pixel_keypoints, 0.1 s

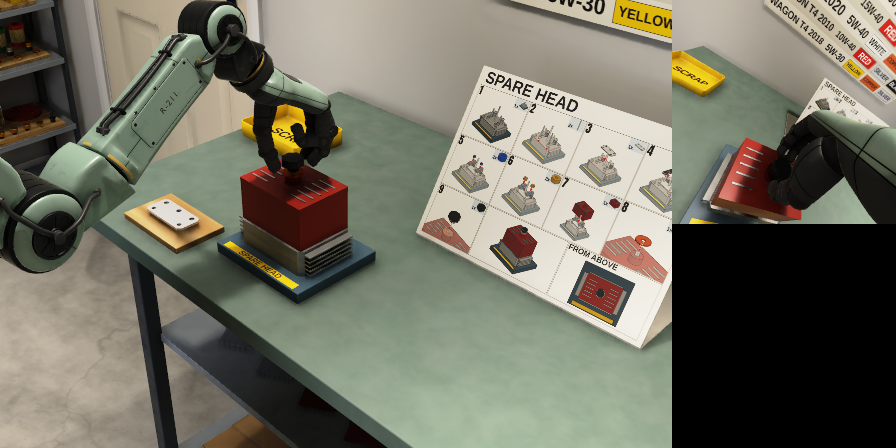R -67 -103 1295, 0 84 54, 85 -28 44, 41, tips 19 26 149, 30 86 150, 8 86 150, -14 49 79. Base. Camera 785, 0 -85 -53

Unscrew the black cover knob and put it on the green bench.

R453288502437400507473395495t500500500i500500500m500498500r500499500
